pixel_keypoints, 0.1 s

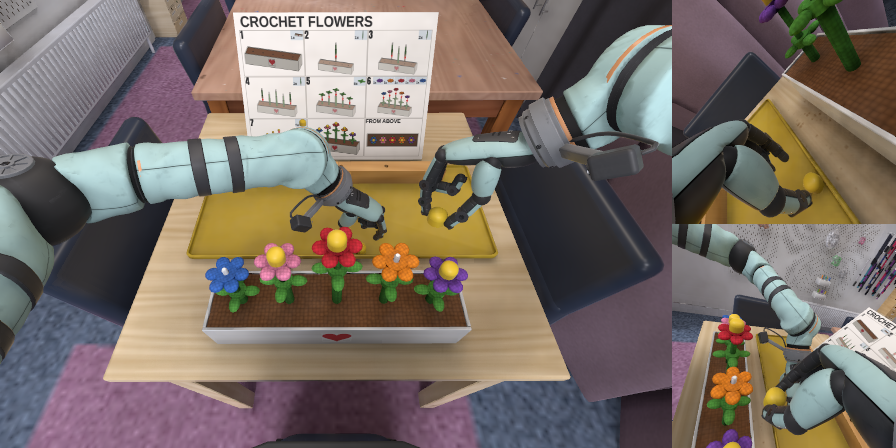R 121 -13 362, -25 80 55, -79 -50 36, 9, tips 13 24 104, 13 53 105, 5 37 55. L 47 21 559, 0 58 81, -100 0 0, 25, tips 13 -14 104, 13 -66 106, 5 -36 62. Base. Head 0 40. Camera 1254, 0 -58 -81

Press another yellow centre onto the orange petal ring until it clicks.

R623351448584515454568503444t501507498i501494498m500500500 L531451500512516501539516501t500500500i500500500m500500500 B500500500
